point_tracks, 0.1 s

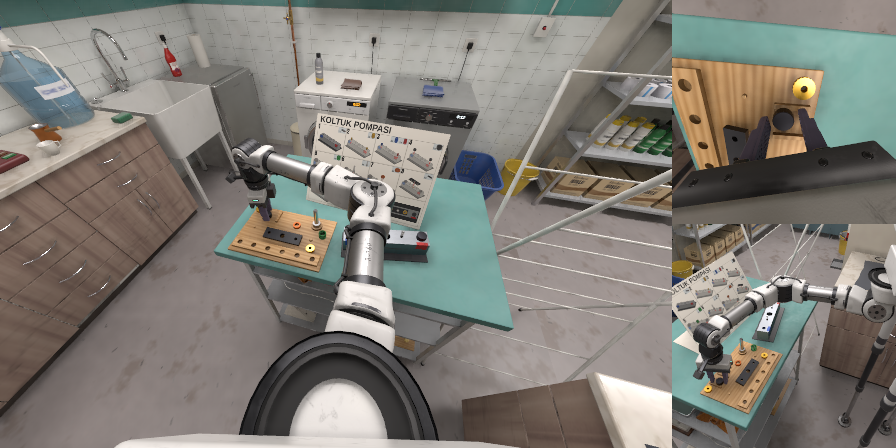R -235 -39 766, 0 67 75, -4 -75 67, 40. Camera 1461, 0 -66 -75
0: (257.3, 183.8, 0.677)
1: (264.9, 218.1, 0.746)
2: (267.8, 205.7, 0.786)

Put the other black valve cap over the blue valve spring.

0: (257.4, 184.1, 0.677)
1: (265.9, 214.0, 0.760)
2: (266.9, 209.9, 0.774)
